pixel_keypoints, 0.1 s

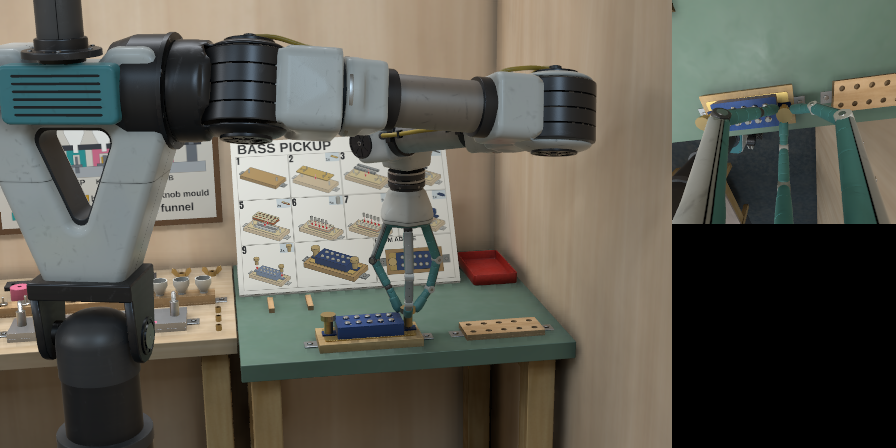R 118 137 1706, 3 96 27, 86 12 -49, 19, tips 0 -16 199, 14 8 198, -14 8 199. Base. Camera 653, -3 -96 -27

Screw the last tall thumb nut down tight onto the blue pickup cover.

R569520500561621500580626501t500499500i501500501m499500501 B500500500
